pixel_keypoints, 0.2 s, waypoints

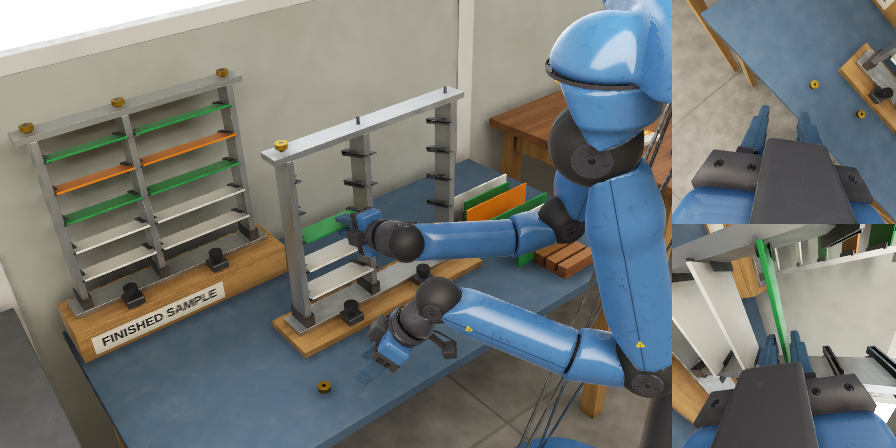R 19 1 1547, -54 -16 83, -22 -92 -32, 20. L 56 256 1238, -48 60 63, 30 -56 77, 42. Base. Camera 1074, -7 -85 -52

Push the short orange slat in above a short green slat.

R540514497510512497507487497 L566660500 B500500500
